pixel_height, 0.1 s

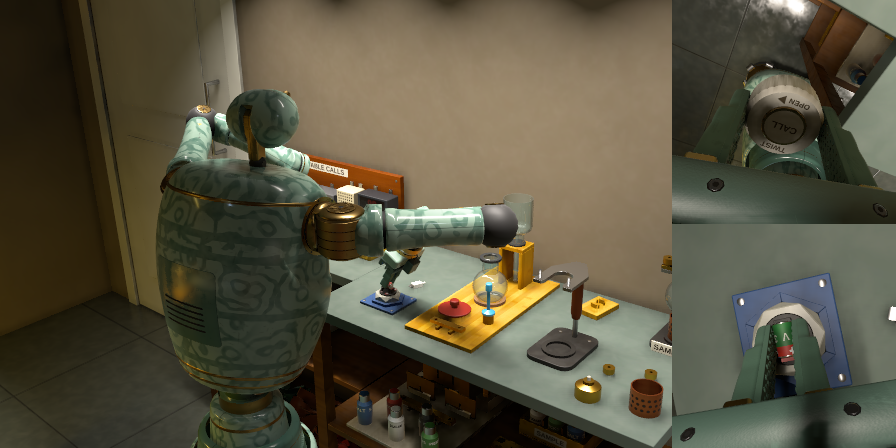R 88 866 1784, -37 86 35, 69 0 72, 14. L -146 803 1943, -1 100 0, 86 1 -51, 52. Base. Camera 929, -2 37 93, 100 5 0

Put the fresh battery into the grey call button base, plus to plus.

R387281060500500500486 L297237126500500500490 B500500500
